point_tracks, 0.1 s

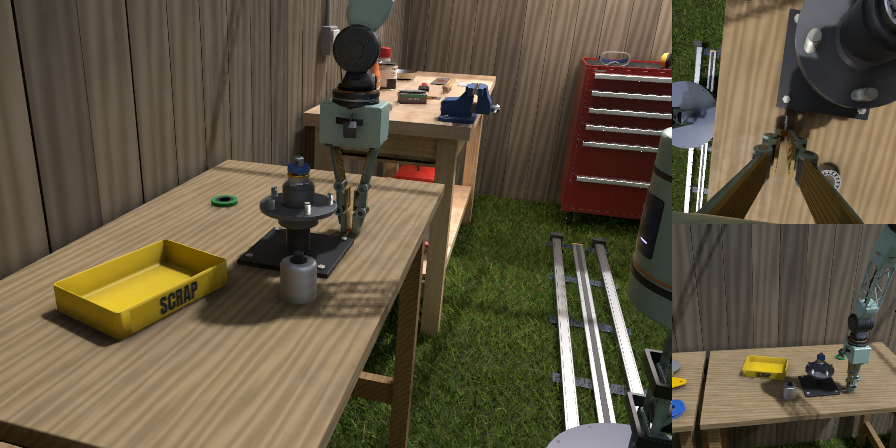R 31 -8 1231, -3 93 36, -96 -13 26, 10. Base. Camera 460, 3 -93 -36
0: (352.3, 162.1, 1.188)
1: (357.3, 220.2, 1.227)
2: (343.1, 218.4, 1.235)
base: (0.000, 0.000, 0.000)

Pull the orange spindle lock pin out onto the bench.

0: (352.2, 162.4, 1.188)
1: (361.1, 221.0, 1.225)
2: (339.1, 218.1, 1.238)
